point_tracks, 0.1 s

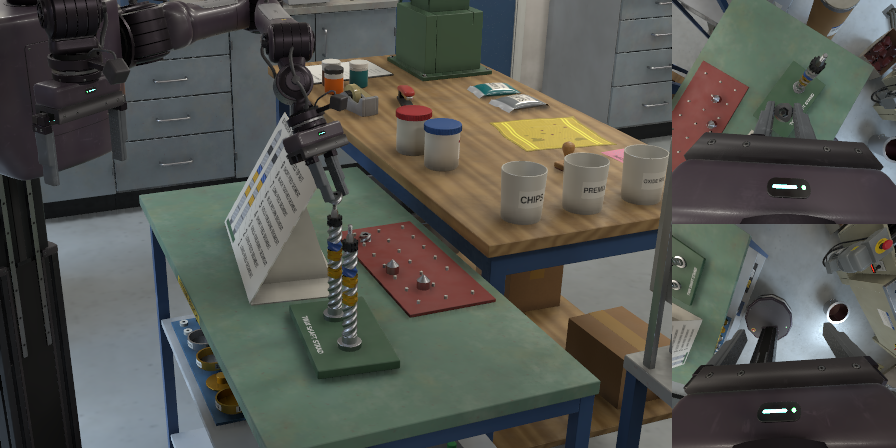R -342 -83 1331, 0 92 40, -58 33 -75, 110. L -2 -57 1749, 36 93 3, -69 29 -66, 26. Base. Camera 924, 0 -92 -40
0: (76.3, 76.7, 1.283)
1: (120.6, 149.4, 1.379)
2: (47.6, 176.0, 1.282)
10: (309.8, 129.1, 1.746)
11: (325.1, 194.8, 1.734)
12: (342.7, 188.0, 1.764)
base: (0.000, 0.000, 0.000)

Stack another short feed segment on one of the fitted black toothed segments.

0: (75.9, 76.5, 1.283)
1: (120.4, 149.3, 1.379)
2: (47.3, 175.9, 1.282)
10: (309.8, 134.7, 1.750)
11: (327.0, 199.5, 1.742)
12: (340.8, 194.2, 1.766)
